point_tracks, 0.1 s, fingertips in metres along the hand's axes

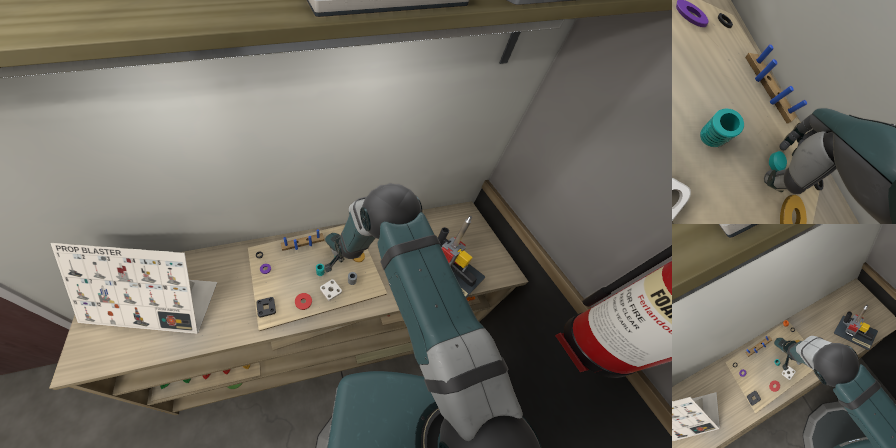R 4 110 1065, 14 56 81, -49 -68 55, 23, tips 15 21 124, 15 74 125, 6 43 74. Base. Head 11 51. Camera 927, 0 -63 -78
0: (331.3, 235.7, 0.967)
1: (339.0, 257.4, 1.053)
2: (333.3, 248.8, 1.077)
3 thumb: (0.015, 0.021, 0.124)
4 index: (0.015, 0.074, 0.125)
5 middle: (0.006, 0.043, 0.074)
base: (0.000, 0.000, 0.000)
head: (0.189, 0.895)

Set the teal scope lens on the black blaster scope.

0: (331.2, 235.6, 0.967)
1: (338.8, 257.1, 1.053)
2: (333.2, 248.9, 1.076)
3 thumb: (0.015, 0.023, 0.124)
4 index: (0.015, 0.071, 0.125)
5 middle: (0.007, 0.044, 0.074)
